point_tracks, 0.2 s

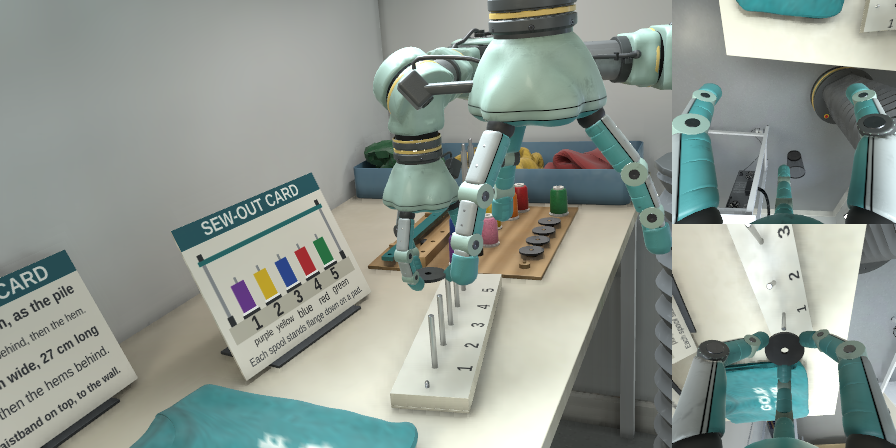R 118 62 931, 11 95 29, 42 22 -88, 39, tips 0 -28 146, 24 14 147, -23 14 146. L 155 8 550, 11 95 29, -12 -28 95, 142, tips 0 82 147, 71 -41 147, -71 -41 147. Camera 506, -11 -95 -29
0: (419.2, 180.8, 0.896)
1: (414.2, 264.4, 0.958)
2: (438.9, 277.3, 0.905)
3: (0.000, -0.028, 0.146)
4: (0.024, 0.014, 0.147)
5: (-0.023, 0.014, 0.146)
10: (533.0, 74.0, 0.515)
11: (501.7, 205.7, 0.627)
12: (587.0, 269.1, 0.473)
13: (0.000, 0.082, 0.147)
14: (0.071, -0.041, 0.147)
15: (-0.071, -0.041, 0.147)

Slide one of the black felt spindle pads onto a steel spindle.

0: (420.4, 199.7, 0.904)
1: (418.3, 283.1, 0.958)
2: (436.7, 293.4, 0.919)
3: (0.000, -0.024, 0.145)
4: (0.018, 0.010, 0.144)
5: (-0.017, 0.011, 0.144)
10: (533.1, 74.3, 0.514)
11: (501.7, 206.2, 0.627)
12: (587.4, 269.4, 0.472)
